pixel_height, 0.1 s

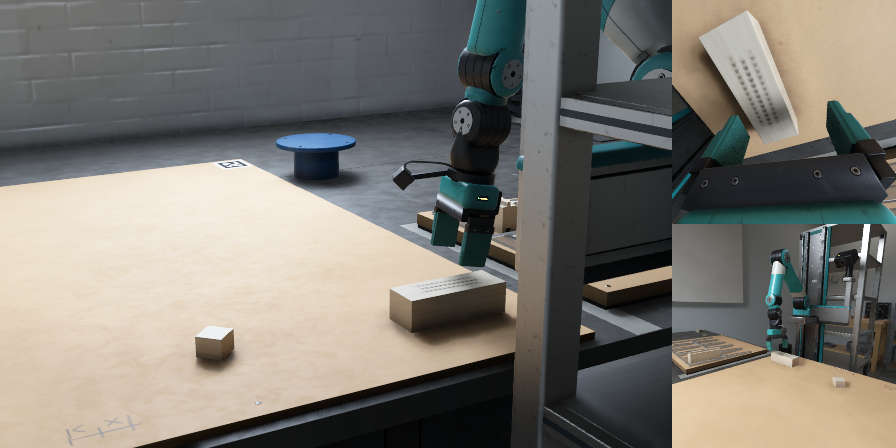R 175 407 1275, -16 99 -5, -28 0 96, 94. Camera 481, 0 28 96, 100 1 0

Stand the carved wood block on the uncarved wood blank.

R461235078500519499500
